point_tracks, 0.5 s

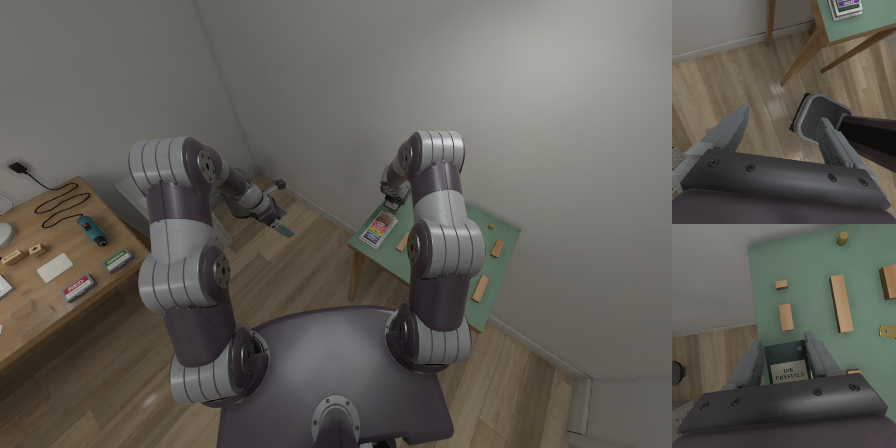R 239 -105 886, 30 16 94, 80 49 -34, 57. L -176 -4 789, 43 44 79, 38 70 -60, 94. Base. Camera 761, 0 -56 -83
0: (393.9, 187.2, 0.773)
1: (387.0, 192.1, 0.899)
2: (404.4, 200.9, 0.873)
10: (261.5, 204.6, 0.694)
11: (289.1, 233.7, 0.754)
12: (281.1, 211.0, 0.823)
base: (0.000, 0.000, 0.000)

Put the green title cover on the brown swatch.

0: (382.9, 202.0, 0.741)
1: (378.7, 205.8, 0.865)
2: (394.0, 214.2, 0.841)
10: (261.5, 204.6, 0.694)
11: (289.0, 233.7, 0.754)
12: (281.0, 211.0, 0.823)
